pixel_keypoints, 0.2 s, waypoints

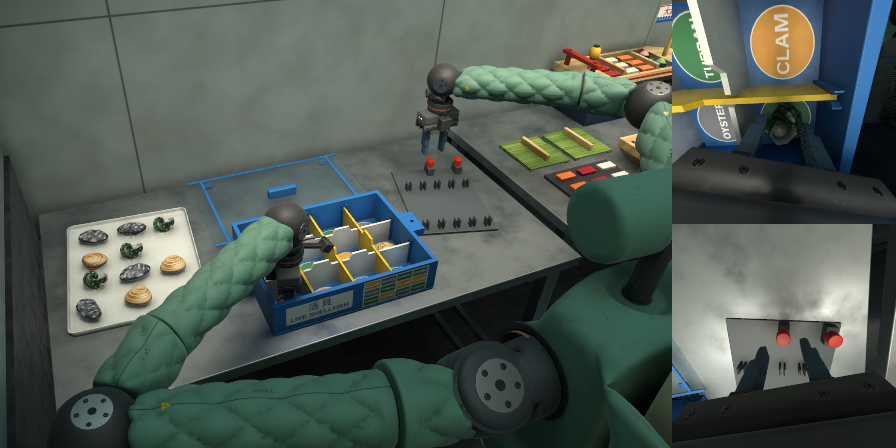R 278 -218 1665, -4 79 61, 91 -23 34, 44. L -103 164 1241, -3 79 61, 14 61 -78, 46. Base. Camera 929, 4 -79 -61

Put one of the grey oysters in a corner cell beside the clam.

R601329500588389501603383499 L450499452452585454450551456 B500500500
